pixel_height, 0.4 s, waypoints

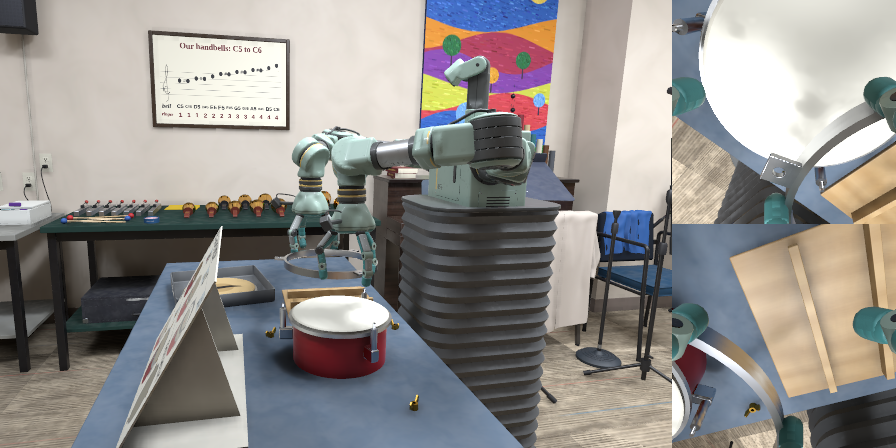R -63 279 1181, 0 100 0, 60 0 80, 98, tips 0 -58 147, 47 27 146, -48 34 146. L 40 276 942, 3 100 -7, -99 4 11, 105, tips 0 61 147, 52 -30 147, -50 -35 146. Base. Camera 462, 0 18 98, 100 -2 0

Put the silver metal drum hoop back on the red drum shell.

R310247184500499500497t500501500i500500500m499494500 L352273186501500500498t500499500i500500500m499506500 B500572498
